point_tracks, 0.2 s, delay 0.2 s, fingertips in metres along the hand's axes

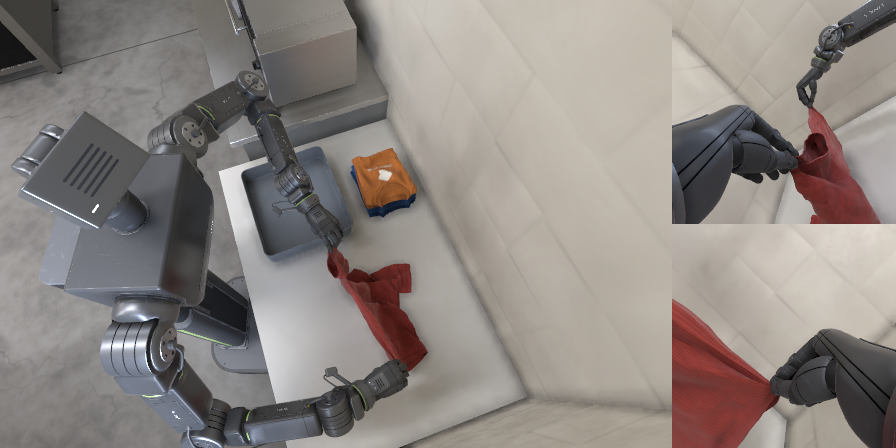R 148 343 904, 50 9 86, 71 -61 -35, 0, tips 13 37 104, 17 42 105, 3 41 107, -10 38 103, -23 40 92. L -13 60 986, 36 71 60, -49 -40 77, 0, tips 14 -38 105, 19 -45 106, 2 -39 106, -10 -38 102, -23 -40 91. Base. Camera 1208, -5 -40 -92
0: (376.2, 377.5, 0.800)
1: (392.9, 366.0, 0.907)
2: (399.2, 362.0, 0.900)
3 thumb: (0.013, 0.037, 0.104)
4 index: (0.017, 0.042, 0.105)
5 middle: (0.003, 0.041, 0.107)
6 ring: (-0.010, 0.038, 0.103)
7 little: (-0.023, 0.040, 0.092)
10: (312.1, 212.7, 0.914)
11: (328.3, 244.0, 0.994)
12: (331.9, 247.4, 0.979)
13 thumb: (0.014, -0.038, 0.105)
14 index: (0.019, -0.045, 0.106)
15 middle: (0.002, -0.039, 0.106)
16 ring: (-0.010, -0.038, 0.102)
17 little: (-0.023, -0.040, 0.091)
base: (0.000, 0.000, 0.000)

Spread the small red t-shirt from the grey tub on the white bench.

0: (369.5, 381.4, 0.812)
1: (385.9, 370.3, 0.920)
2: (392.2, 366.3, 0.913)
3 thumb: (0.015, 0.059, 0.094)
4 index: (0.016, 0.027, 0.099)
5 middle: (0.004, 0.032, 0.102)
6 ring: (-0.010, 0.039, 0.103)
10: (306.4, 218.8, 0.927)
11: (322.6, 249.3, 1.006)
12: (326.1, 252.8, 0.991)
13 thumb: (0.016, -0.064, 0.093)
14 index: (0.016, -0.028, 0.099)
15 middle: (0.004, -0.032, 0.102)
17 little: (-0.023, -0.041, 0.091)
